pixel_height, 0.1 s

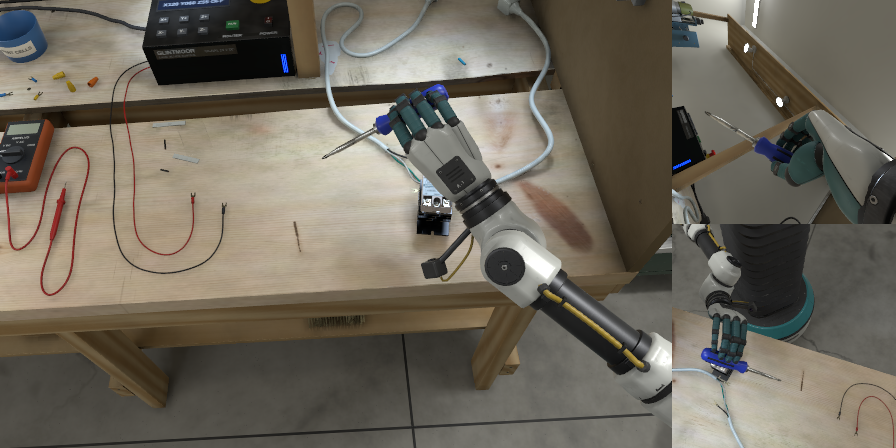R 63 572 526, -30 12 95, -54 -84 -6, 21, tips 15 26 125, 21 62 126, 4 63 125, -12 61 122, -28 59 109. Camera 770, -5 85 53, 100 6 0

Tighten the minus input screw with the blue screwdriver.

R419113218516486469485t500526491i499486495m500495498r501494498l501500501
